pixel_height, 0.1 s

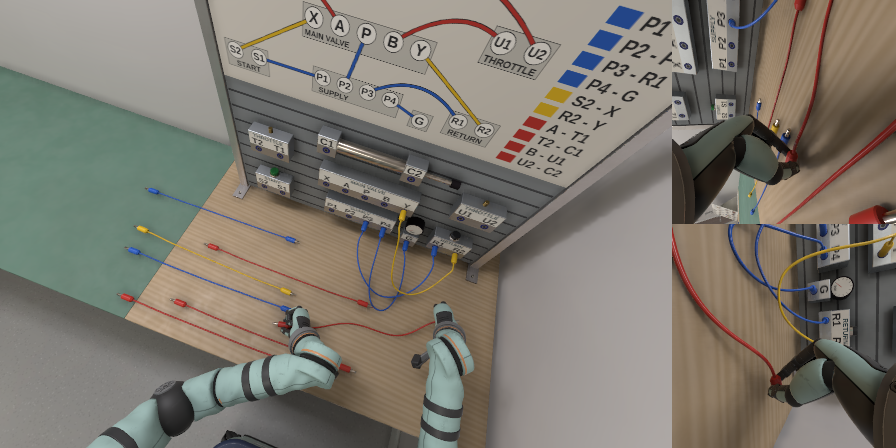R 366 772 179, 55 84 3, -5 0 100, 1, tips 13 30 105, 13 50 106, 6 37 55. L -37 790 164, -54 84 5, -13 -3 -99, 2, tips 12 -29 104, 13 -50 105, 6 -37 56. Base. Camera 809, 9 86 50, 99 -11 0

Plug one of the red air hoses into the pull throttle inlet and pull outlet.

R442317072500493505499t500507498i501491497m500501498 L285324035495522495498t502490497i502510497m500500498 B500500500
